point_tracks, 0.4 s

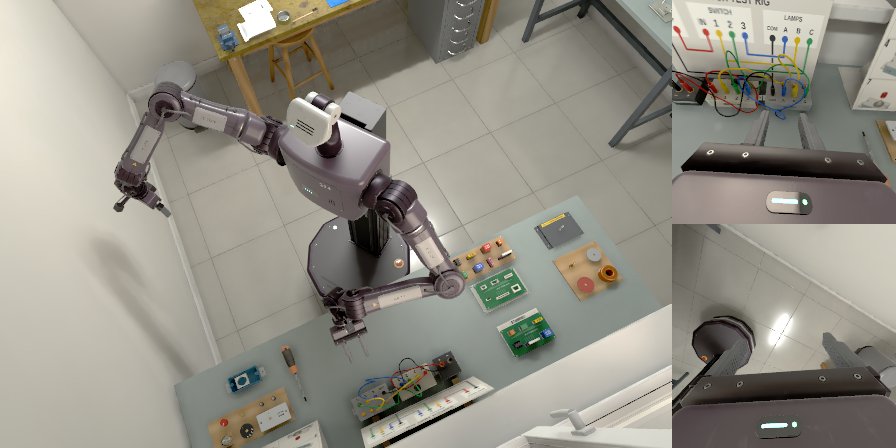R -666 -65 1744, 9 39 92, -84 -47 28, 110. L 74 428 1535, 36 90 23, -92 38 -7, 42. Base. Camera 1729, -9 -39 -92
0: (139.1, 190.9, 1.634)
1: (167.6, 213.6, 1.726)
2: (141.8, 197.5, 1.763)
10: (344.6, 323.2, 1.507)
11: (349.0, 358.6, 1.533)
12: (366.4, 351.0, 1.537)
base: (0.000, 0.000, 0.000)

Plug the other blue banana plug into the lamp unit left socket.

0: (139.1, 191.1, 1.634)
1: (167.5, 213.8, 1.726)
2: (141.8, 197.6, 1.762)
10: (340.2, 313.4, 1.496)
11: (342.2, 350.4, 1.521)
12: (365.0, 340.4, 1.526)
